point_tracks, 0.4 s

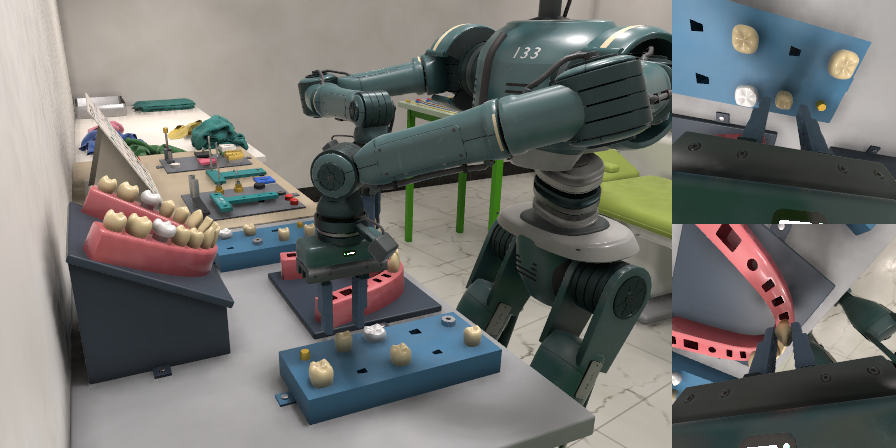R 64 1 1088, 2 94 33, 34 -32 88, 20. L 9 130 808, 2 94 33, -92 14 -36, 35. Base. Camera 469, -2 -94 -33
0: (370.5, 159.3, 1.048)
1: (367.1, 227.2, 1.071)
2: (373.5, 220.4, 1.106)
10: (340.7, 236.2, 0.768)
11: (323.0, 323.4, 0.798)
12: (360.1, 315.4, 0.817)
base: (0.000, 0.000, 0.000)

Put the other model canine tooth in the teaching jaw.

0: (370.6, 179.3, 1.061)
1: (367.6, 245.6, 1.085)
2: (373.0, 239.3, 1.115)
10: (341.1, 254.5, 0.776)
11: (323.6, 340.0, 0.806)
12: (360.3, 331.7, 0.826)
